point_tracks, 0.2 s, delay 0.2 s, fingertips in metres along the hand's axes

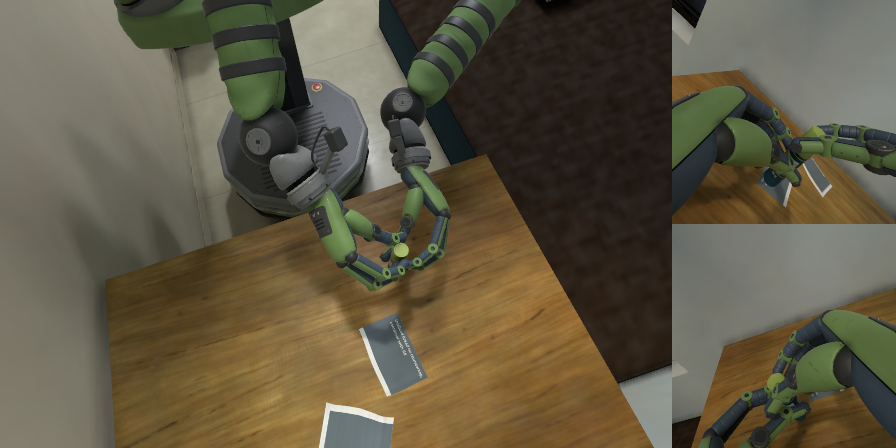R 95 39 544, 81 26 52, -7 93 -35, 30, tips 15 18 147, 23 64 144, 6 64 144. L 99 53 587, -46 89 6, -85 -46 27, 20, tips 15 -26 148, 24 -61 144, 6 -61 144. Camera 720, -10 -37 -93
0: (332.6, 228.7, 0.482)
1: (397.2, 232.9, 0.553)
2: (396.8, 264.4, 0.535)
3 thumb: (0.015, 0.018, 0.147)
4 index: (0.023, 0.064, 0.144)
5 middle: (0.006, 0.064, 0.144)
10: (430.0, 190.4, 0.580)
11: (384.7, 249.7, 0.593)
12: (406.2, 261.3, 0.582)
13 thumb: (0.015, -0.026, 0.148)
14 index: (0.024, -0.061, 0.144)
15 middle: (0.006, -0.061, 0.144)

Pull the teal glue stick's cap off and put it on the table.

0: (332.6, 228.7, 0.482)
1: (397.1, 239.6, 0.549)
2: (396.9, 257.4, 0.539)
3 thumb: (0.015, 0.037, 0.147)
4 index: (0.022, 0.052, 0.140)
5 middle: (0.006, 0.057, 0.142)
10: (430.0, 190.3, 0.580)
11: (388.5, 251.7, 0.591)
12: (402.1, 259.0, 0.584)
13 thumb: (0.019, -0.057, 0.144)
14 index: (0.020, -0.040, 0.135)
15 middle: (0.006, -0.049, 0.139)
